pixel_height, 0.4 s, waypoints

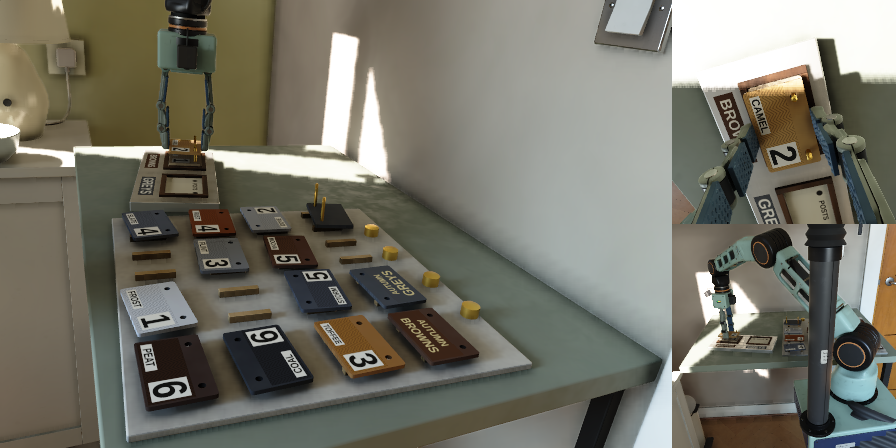R -248 257 996, -1 100 0, 97 1 23, 55. Base. Camera 319, 4 37 93, 99 -11 0

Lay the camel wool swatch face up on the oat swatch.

R184142051501500498494
